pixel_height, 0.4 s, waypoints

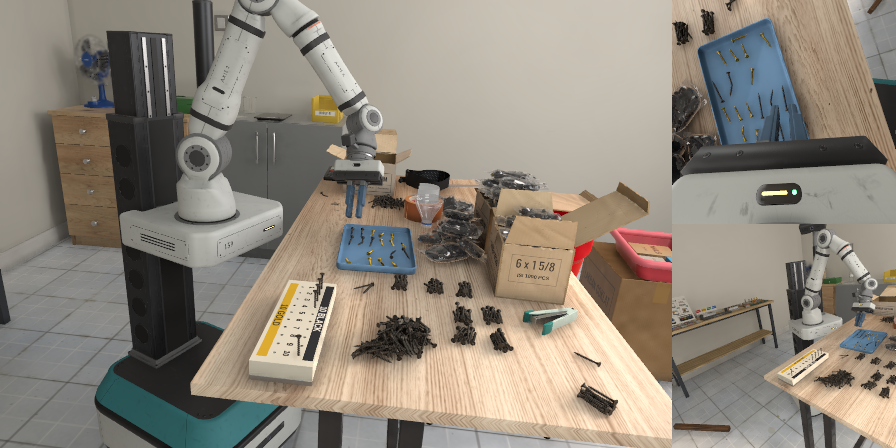R 55 347 1083, -9 85 -52, -95 9 31, 12. Base. Camera 412, 1 33 94, 100 -4 0

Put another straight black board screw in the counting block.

R356214051480489514500 B500500500
